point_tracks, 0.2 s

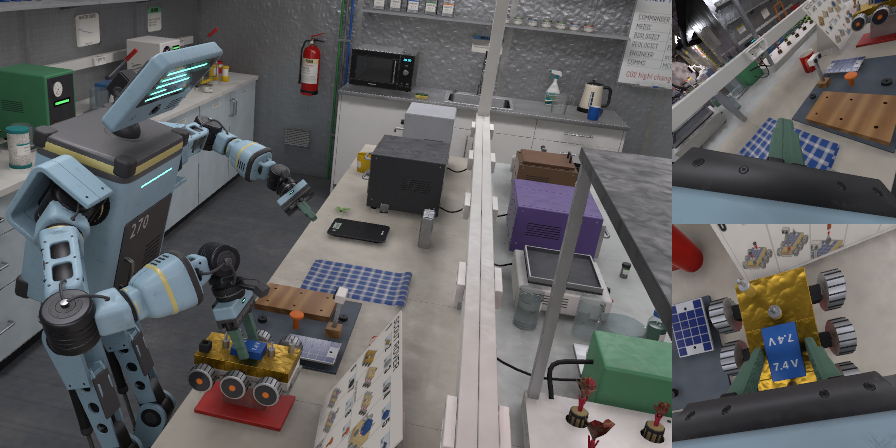R -191 264 1440, 26 92 29, -21 35 -91, 57. L -73 -23 2052, 56 61 -55, -76 64 -6, 0. Base. Camera 953, 9 -93 -37
0: (230.4, 295.5, 1.405)
1: (252.9, 335.6, 1.475)
2: (241.1, 353.9, 1.404)
10: (291.1, 192.7, 2.119)
11: (309.0, 217.5, 2.051)
12: (313.9, 213.4, 2.053)
base: (0.000, 0.000, 0.000)

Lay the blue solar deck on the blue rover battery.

0: (231.1, 289.5, 1.400)
1: (253.6, 330.1, 1.471)
2: (241.8, 348.2, 1.400)
10: (291.1, 192.8, 2.119)
11: (308.9, 217.7, 2.052)
12: (313.8, 213.5, 2.053)
